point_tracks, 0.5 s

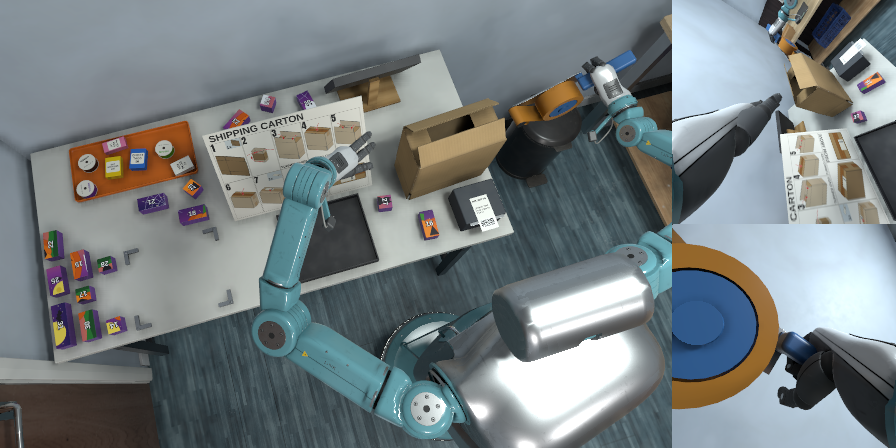R 653 -410 1321, -5 -64 76, -48 -66 -58, 0, tips 1 31 121, 16 38 71, 6 39 67. L -8 -119 1101, -24 0 97, -76 62 -19, 29, tips 56 -104 74, 27 -144 97, 4 -153 102. Base. Camera 2226, -1 -30 -96
0: (607.5, 85.2, 1.230)
1: (587.3, 68.1, 1.327)
2: (585.8, 61.7, 1.315)
3: (0.001, 0.031, 0.121)
4: (0.016, 0.038, 0.071)
5: (0.006, 0.039, 0.067)
10: (345.4, 161.2, 0.985)
11: (322.5, 174.8, 1.097)
12: (339.9, 161.1, 1.106)
13: (0.056, -0.104, 0.074)
14: (0.027, -0.144, 0.097)
15: (0.004, -0.153, 0.102)
base: (0.000, 0.000, 0.000)

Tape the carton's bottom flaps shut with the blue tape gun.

0: (605.8, 86.8, 1.237)
1: (585.5, 70.1, 1.335)
2: (584.0, 63.7, 1.323)
3: (0.001, 0.033, 0.120)
4: (0.015, 0.038, 0.069)
5: (0.008, 0.042, 0.061)
10: (376.1, 157.9, 1.021)
11: (355.5, 172.3, 1.137)
12: (368.9, 155.2, 1.142)
13: (0.055, -0.104, 0.074)
14: (0.026, -0.143, 0.097)
